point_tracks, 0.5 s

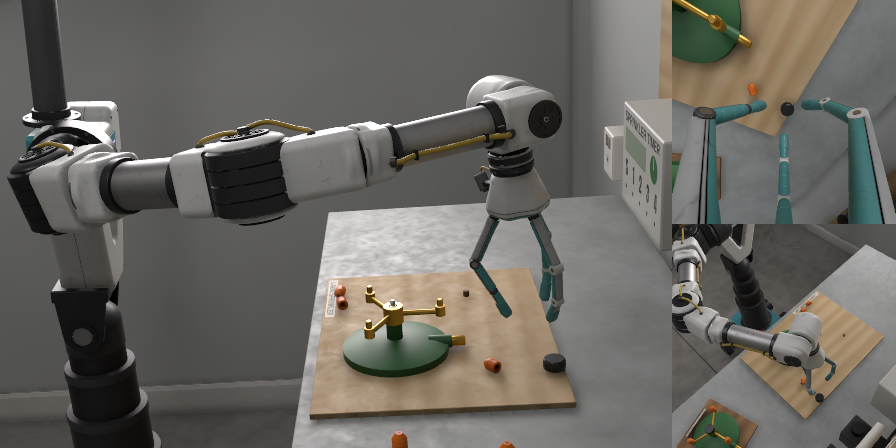R 277 114 1392, 21 92 34, 98 -17 -14, 61, tips 0 -37 199, 32 18 200, -32 19 200. Base. Camera 718, -8 -93 -35
0: (520.5, 225.9, 1.351)
1: (503.7, 308.9, 1.397)
2: (561.9, 299.9, 1.386)
3: (0.000, -0.037, 0.199)
4: (0.032, 0.018, 0.200)
5: (-0.032, 0.019, 0.200)
base: (0.000, 0.000, 0.000)

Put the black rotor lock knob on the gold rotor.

0: (553.8, 256.8, 1.356)
1: (525.3, 336.5, 1.402)
2: (584.1, 333.9, 1.394)
4: (0.033, 0.018, 0.200)
5: (-0.032, 0.018, 0.200)
